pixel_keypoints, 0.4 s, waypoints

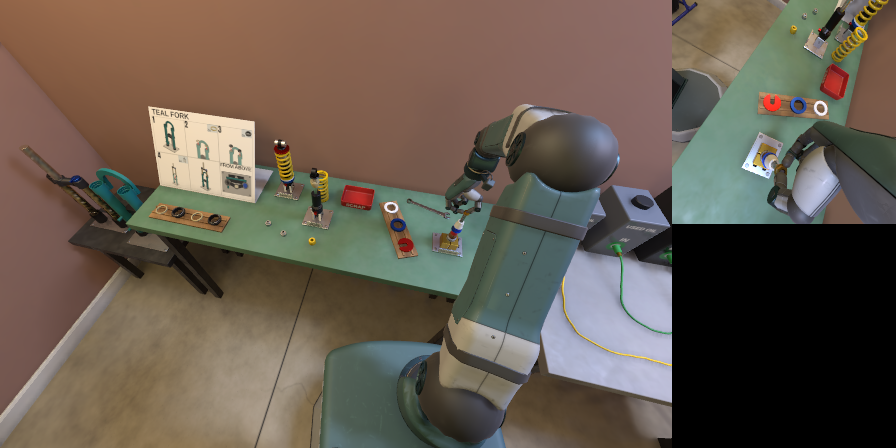R 392 -31 803, 52 72 46, -69 3 73, 3, tips 18 33 106, 18 59 107, 6 45 62. Base. Camera 798, 0 -60 -80

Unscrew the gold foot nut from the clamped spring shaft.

R620460453630480511626484496t500508496i501494498m500500500 B500500500
